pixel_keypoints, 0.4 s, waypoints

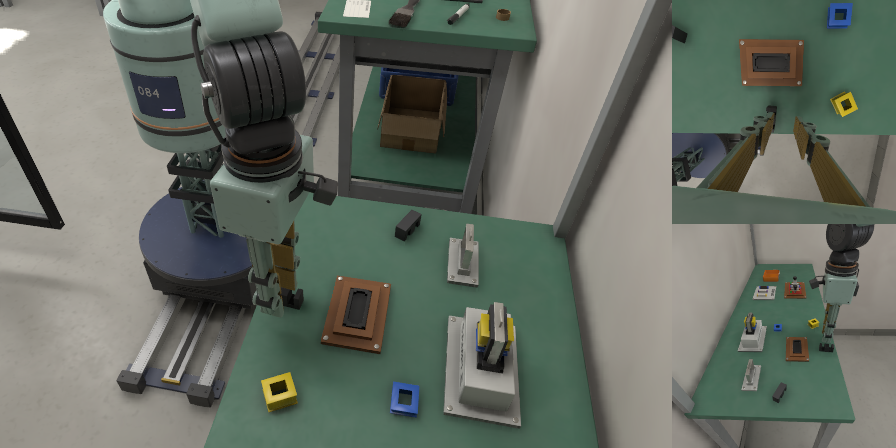R -84 95 772, 0 71 70, -31 66 -68, 41. Camera 676, 1 -71 -70

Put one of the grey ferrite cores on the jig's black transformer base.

R441494533454557529439602530
